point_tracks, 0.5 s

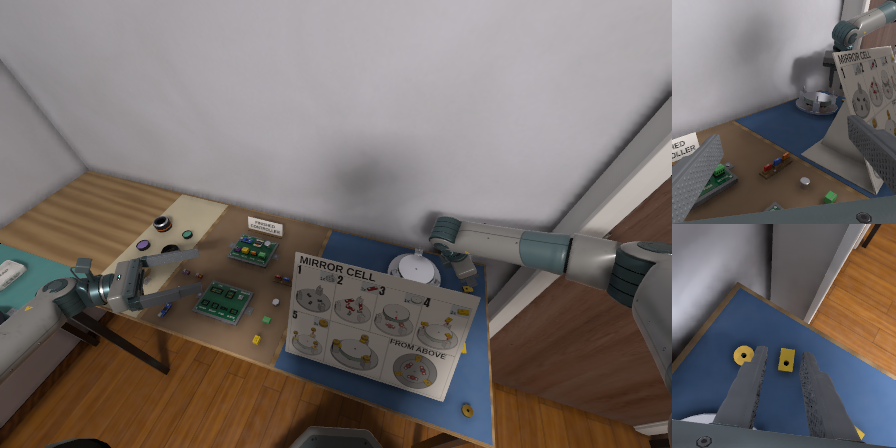R 404 161 850, 52 53 67, 12 73 -67, 34. L -355 115 703, 91 -18 38, 41 51 -76, 128. Base. Camera 1569, 0 -67 -74
0: (459.0, 258.5, 0.769)
1: (464.2, 268.4, 0.868)
2: (471.9, 283.7, 0.831)
10: (137.8, 280.8, 0.658)
11: (194.9, 288.7, 0.647)
12: (193.0, 251.4, 0.759)
base: (0.000, 0.000, 0.000)

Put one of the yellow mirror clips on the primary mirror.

0: (461.7, 267.1, 0.793)
1: (466.3, 276.2, 0.891)
2: (473.5, 291.4, 0.855)
10: (137.8, 280.7, 0.658)
11: (195.0, 288.6, 0.647)
12: (193.1, 251.4, 0.759)
